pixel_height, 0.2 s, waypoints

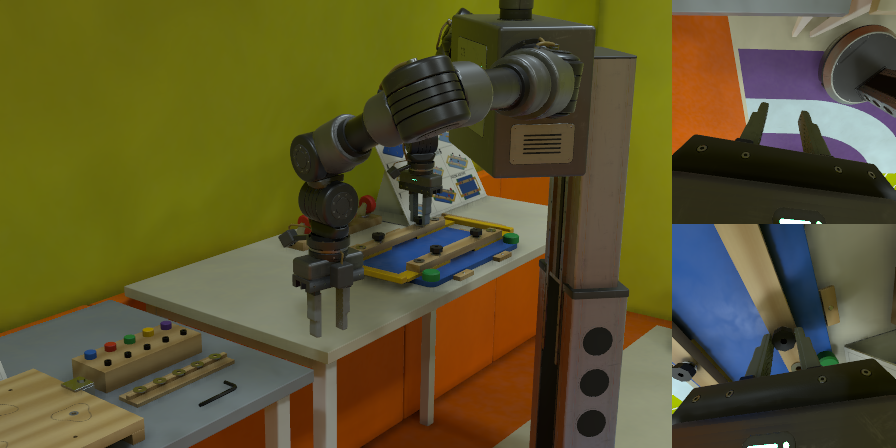R 216 667 2382, 0 100 0, -68 0 73, 31. L -14 584 1442, 0 100 -1, 78 1 62, 43. Base. Camera 727, 0 28 96, 100 0 0

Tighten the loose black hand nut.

R419217060500565501492 L328325143 B500500500
